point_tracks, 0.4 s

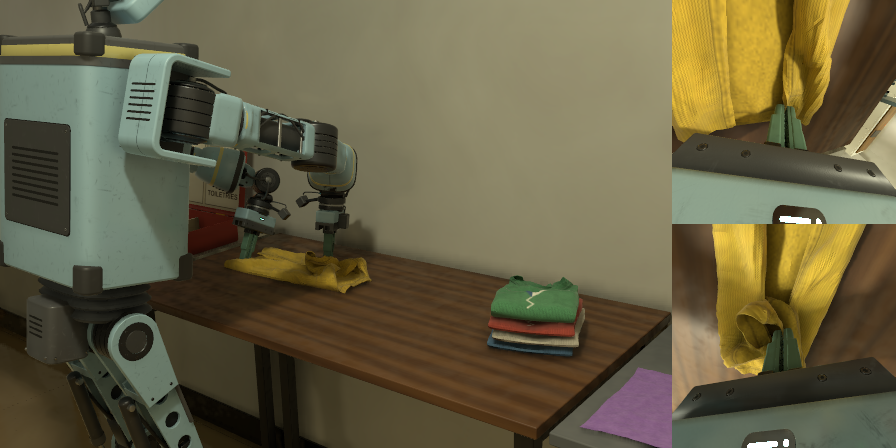R -20 83 1970, -7 99 12, 25 -10 96, 2. L -240 87 2079, -25 96 -10, -61 -23 -76, 2. Base. Camera 1408, -5 -97 -26
0: (330.2, 208.7, 1.955)
1: (325.9, 256.8, 1.959)
2: (328.3, 255.5, 1.980)
10: (256.0, 212.1, 2.090)
11: (241.4, 254.8, 2.070)
12: (247.4, 256.5, 2.087)
base: (0.000, 0.000, 0.000)

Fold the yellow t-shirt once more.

0: (330.1, 208.0, 1.958)
1: (325.6, 256.8, 1.955)
2: (330.3, 253.6, 1.998)
10: (258.4, 211.1, 2.097)
11: (240.9, 252.9, 2.068)
12: (252.6, 256.3, 2.102)
